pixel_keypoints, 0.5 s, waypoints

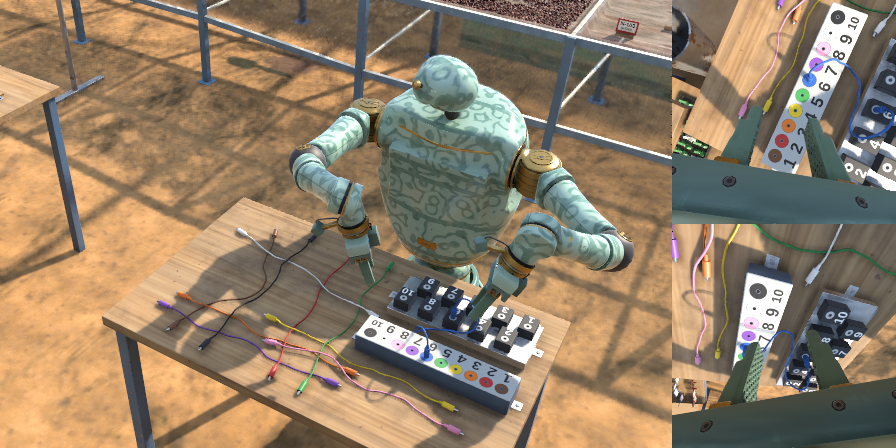R 74 105 1735, 26 76 59, 0 -61 79, 44. L 293 174 1599, -48 73 49, 28 -40 87, 44. Base. Camera 1341, 4 -79 -61

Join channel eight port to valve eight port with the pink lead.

R493561522481633521482604521 L635612504638678495624698500 B500500500
